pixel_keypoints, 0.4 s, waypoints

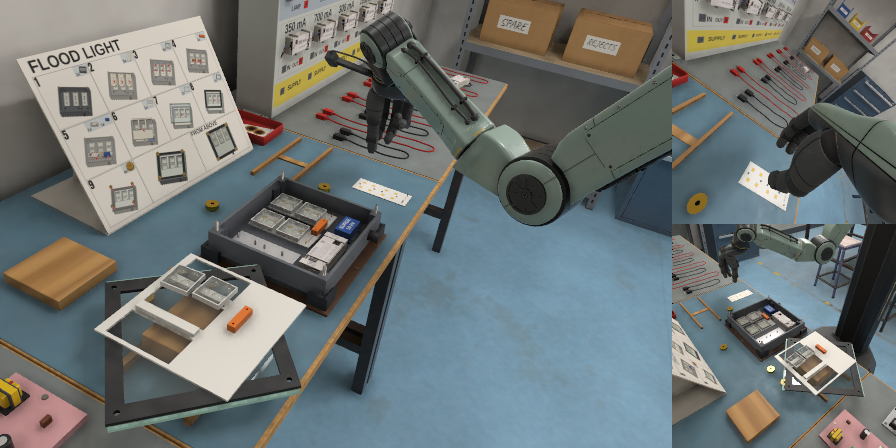R 88 -175 1101, -13 82 56, 43 -46 77, 41, tips 20 26 149, 31 86 150, 8 86 150, -13 48 79. Base. Camera 576, 13 -81 -57

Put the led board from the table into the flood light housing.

R551289502535381499547365504t500500500m500501501r500500500 B464500499
